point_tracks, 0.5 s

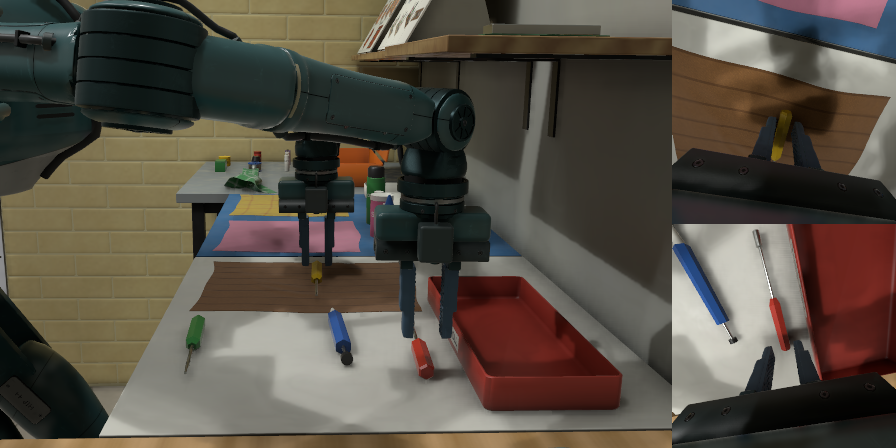R 93 103 756, -1 98 22, 100 1 0, 28. L -29 50 1120, 0 98 22, 100 -1 2, 23. Base. Camera 315, 1 -98 -21
0: (430.6, 208.8, 0.731)
1: (402.5, 323.1, 0.756)
2: (448.9, 323.7, 0.757)
10: (315.4, 178.0, 1.094)
11: (330.2, 256.0, 1.120)
12: (301.8, 256.1, 1.120)
base: (0.000, 0.000, 0.000)

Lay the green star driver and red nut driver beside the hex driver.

0: (430.4, 209.0, 0.730)
1: (402.4, 323.3, 0.756)
2: (448.7, 323.9, 0.756)
10: (282.0, 160.8, 1.006)
11: (303.7, 245.9, 1.033)
12: (262.0, 246.1, 1.031)
